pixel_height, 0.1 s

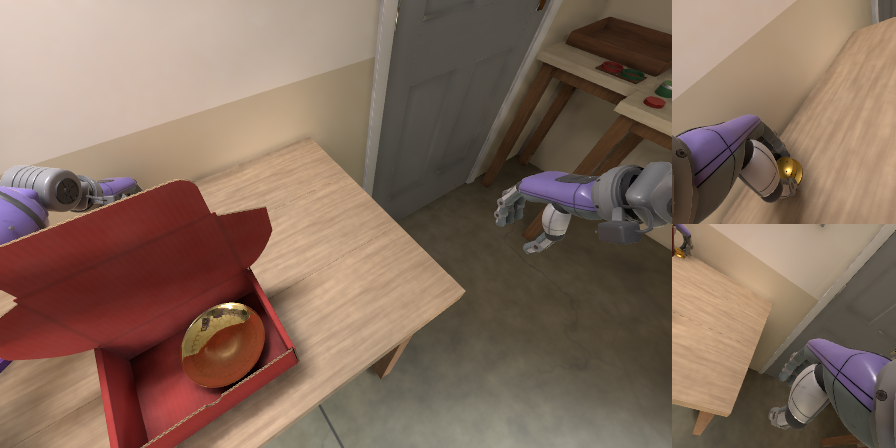R 285 381 282, 0 100 0, -35 0 94, 41, tips 15 19 124, 21 75 126, 4 75 126, -13 75 122. L -440 526 433, 0 100 0, 7 0 -100, 28, tips 15 -26 124, 21 -69 125, 4 -70 125, -12 -65 122. Base. Head 0 52. Camera 548, 0 79 62, 100 0 0

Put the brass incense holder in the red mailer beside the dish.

R517231167t500500500i500499500m500499500r500500500 L137211036500500500485t501482495i499512497m500506498r500499500 B500500500 E500499
